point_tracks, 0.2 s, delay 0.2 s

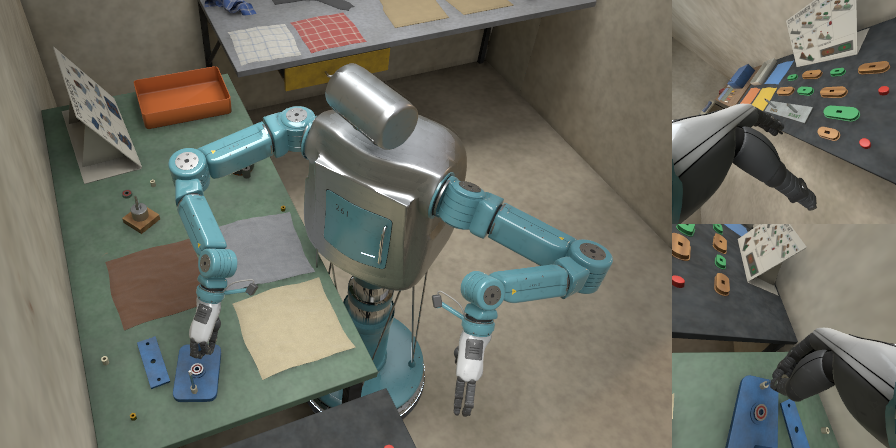R -301 296 1547, -3 68 73, -40 66 -64, 2, tips 15 37 124, 20 48 123, 4 60 126. L 261 340 1375, -4 68 73, 10 -73 68, 96, tips 15 12 123, 21 -106 124, 4 -106 125. Base. Camera 1512, 3 -68 -73
0: (202.3, 318.5, 1.460)
1: (210.6, 344.1, 1.554)
2: (205.9, 351.2, 1.540)
3: (0.015, 0.037, 0.124)
4: (0.020, 0.048, 0.123)
5: (0.004, 0.060, 0.126)
10: (469.1, 353.6, 1.287)
11: (457.7, 360.1, 1.414)
12: (459.3, 409.2, 1.335)
13: (0.015, 0.012, 0.123)
14: (0.021, -0.106, 0.124)
15: (0.004, -0.106, 0.125)
base: (0.000, 0.000, 0.000)

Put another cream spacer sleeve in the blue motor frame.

0: (193.2, 296.7, 1.503)
1: (201.6, 323.0, 1.597)
2: (196.9, 329.1, 1.585)
3: (0.014, 0.042, 0.123)
4: (0.021, 0.048, 0.124)
5: (0.004, 0.053, 0.123)
